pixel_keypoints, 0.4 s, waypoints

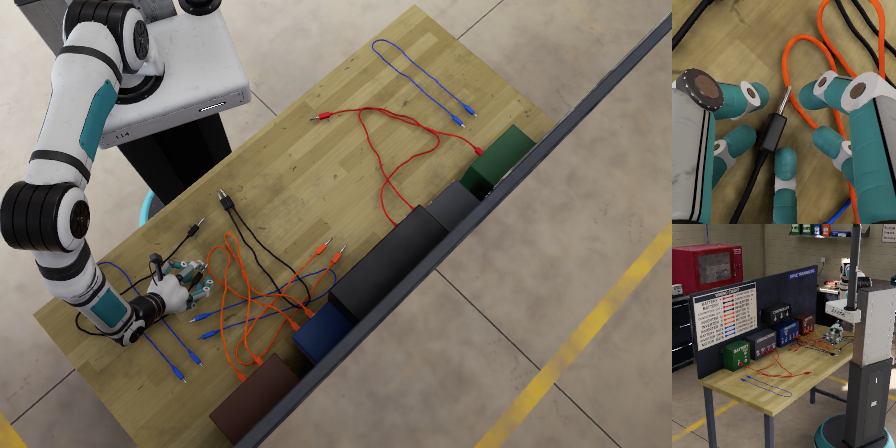R -352 132 1334, 39 -33 86, 63 78 1, 45, tips 0 -31 146, 29 -9 146, 18 25 147, -16 25 146, -28 -10 146. Base. Camera 1351, 4 -31 -95

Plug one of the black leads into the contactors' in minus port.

R329608501354566501366587501t500510500i490503500m494491500r504492500l508504500 B500500500
